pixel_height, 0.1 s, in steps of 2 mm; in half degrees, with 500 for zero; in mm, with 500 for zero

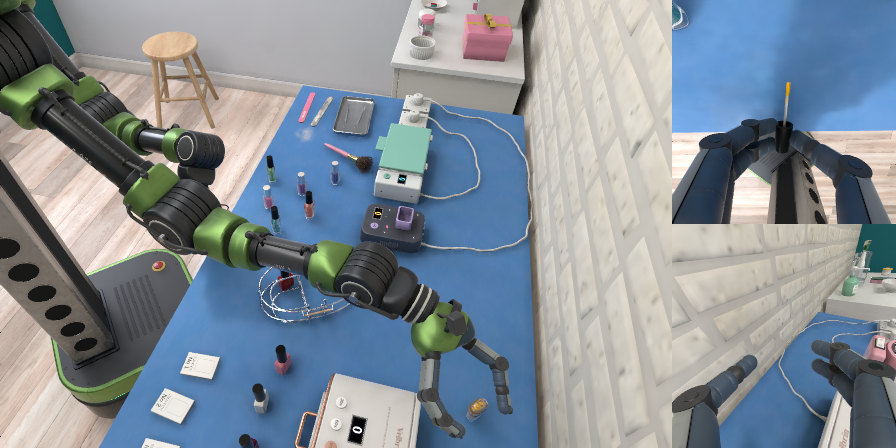R 190 612 214, 35 34 -87, -93 0 -37, 59, tips 0 -38 145, 12 38 147, -12 38 147. L -294 810 663, 3 100 -1, -34 0 -94, 11, tips 0 14 143, 12 -15 145, -12 -14 145. Camera 1609, 0 74 67, 100 0 0

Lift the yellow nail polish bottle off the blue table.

R479408499500499500499t500499500i500500500m500500500 L215226426495509483489t500479490i500519492m500518492
